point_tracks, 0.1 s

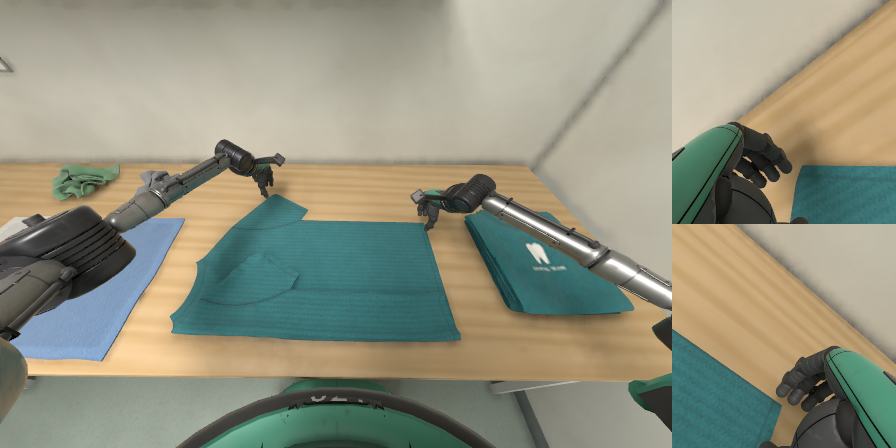R 264 -13 668, 0 66 76, 1 -76 66, 44, tips 15 18 124, 21 76 125, 4 77 125, -12 77 122, -27 79 109. L -230 -118 752, 0 65 76, 1 76 -65, 43, tips 15 -18 124, 21 -76 125, 4 -76 125, -12 -77 121, -28 -79 109. Base. Head 0 46. Camera 1371, 0 -66 -76
0: (437.4, 187.6, 0.577)
1: (426.3, 227.0, 0.647)
2: (421.1, 211.1, 0.689)
3: (0.015, 0.018, 0.124)
4: (0.021, 0.076, 0.125)
5: (0.004, 0.077, 0.125)
6: (-0.012, 0.077, 0.122)
7: (-0.027, 0.079, 0.109)
10: (256.9, 156.6, 0.660)
11: (264.7, 194.2, 0.731)
12: (268.3, 181.7, 0.772)
13: (0.015, -0.018, 0.124)
14: (0.021, -0.076, 0.125)
15: (0.004, -0.076, 0.125)
16: (-0.012, -0.077, 0.121)
17: (-0.028, -0.079, 0.109)
base: (0.000, 0.000, 0.000)
head: (0.001, 0.800)

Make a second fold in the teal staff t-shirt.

0: (437.2, 187.6, 0.578)
1: (426.2, 226.9, 0.647)
2: (421.0, 211.1, 0.689)
3: (0.015, 0.017, 0.124)
5: (0.004, 0.076, 0.125)
14: (0.021, -0.077, 0.125)
17: (-0.028, -0.078, 0.109)
base: (-0.001, 0.000, 0.000)
